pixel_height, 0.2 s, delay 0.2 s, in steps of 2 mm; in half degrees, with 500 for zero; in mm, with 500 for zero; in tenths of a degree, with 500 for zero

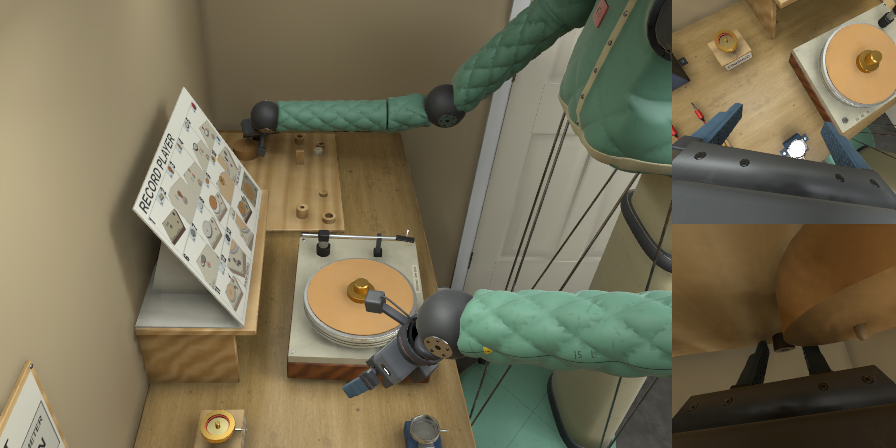R -215 943 1643, -23 68 70, -95 0 -32, 44. L 92 740 585, -36 87 34, 69 0 73, 110. Base. Camera 1790, 2 62 79, 100 -4 0

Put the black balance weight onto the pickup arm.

R256133423500500500463 L376366525 B500500500
